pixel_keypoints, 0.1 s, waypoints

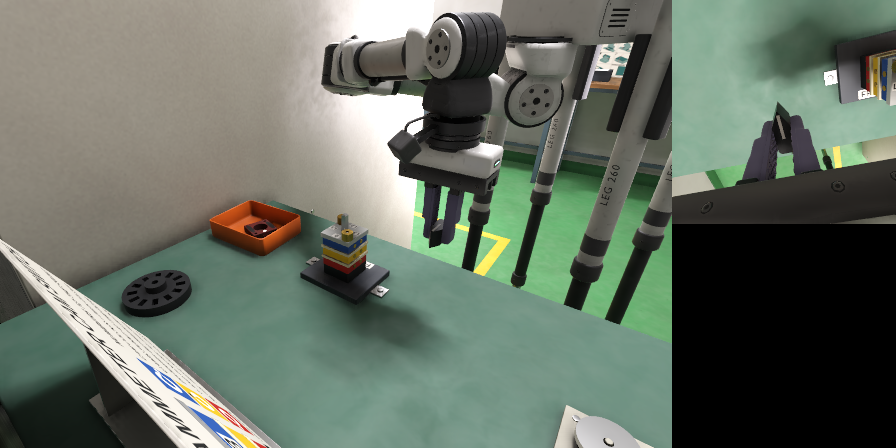R 139 9 507, 1 88 47, -78 -29 55, 15. Base. Camera 390, -1 -88 -47

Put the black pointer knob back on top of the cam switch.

R575364554574492557562487540 B499500500
